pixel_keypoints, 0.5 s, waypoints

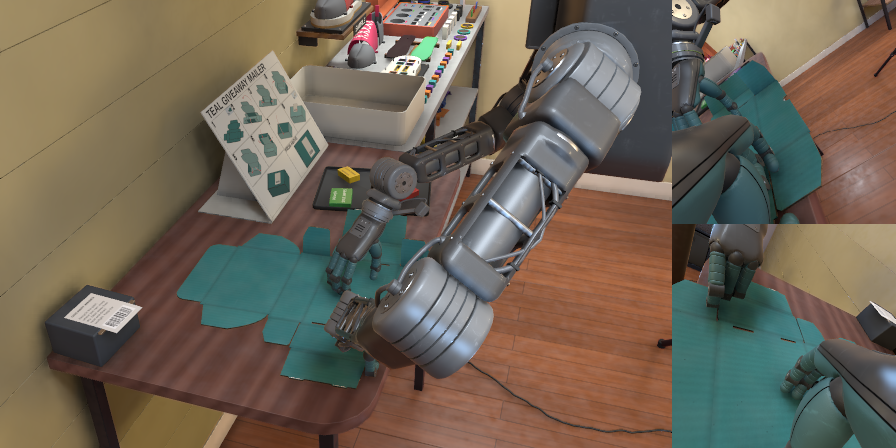R 49 118 1460, 1 85 53, -73 37 -57, 65, tips 15 8 124, 21 88 126, 4 89 125, -12 91 122. L 75 240 1301, 4 78 62, -25 61 -75, 28, tips 16 -17 107, 16 -77 108, 6 -43 74, -10 -40 66. Base. Camera 1741, -2 -84 -54

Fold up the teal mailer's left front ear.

R527521508543580509511608506t501495500i500501500m500500501r500501500 L543620508541703509545677506t500501500i500500500m500500500r500500500 B500500500
